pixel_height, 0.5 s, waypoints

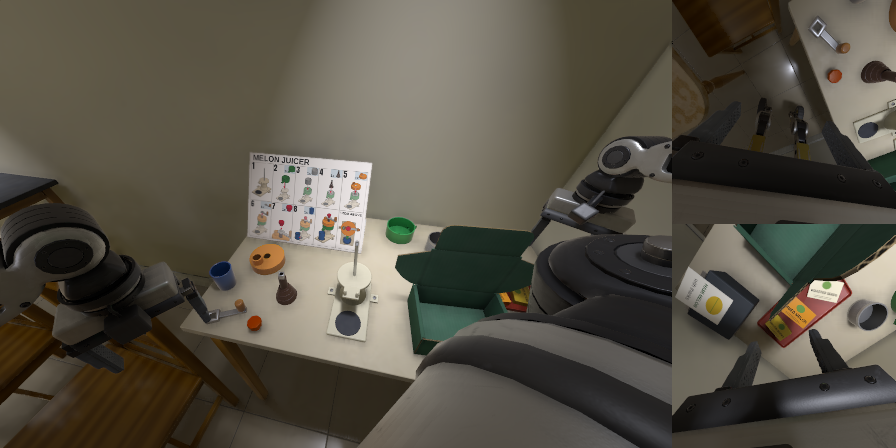R 469 357 344, -1 100 1, -75 -2 66, 66. L -270 363 159, 0 100 0, 79 0 62, 110. Base. Head -38 40. Camera 579, 0 64 77, 100 0 0

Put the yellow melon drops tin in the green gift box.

R536275096504456487500 B500500500
